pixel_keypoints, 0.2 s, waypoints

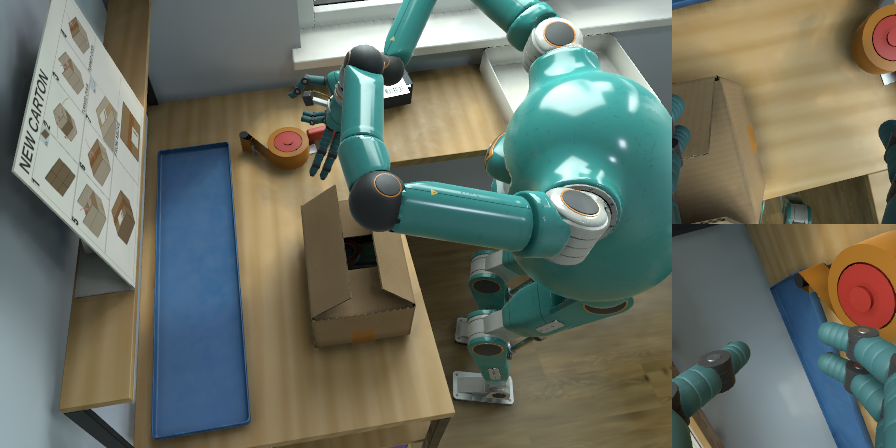R -85 -292 1410, -88 26 41, 46 72 53, 46, tips 0 -32 145, 12 31 147, -12 31 146. L -25 -168 1229, -32 51 80, 13 -81 57, 126, tips 0 75 145, 12 -74 147, -12 -74 147. Base. Camera 1144, -2 -58 -81

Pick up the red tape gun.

R507294494460304506473338501t500500500m500500501 L506325500t500500500i500500500m500500500 B500500500
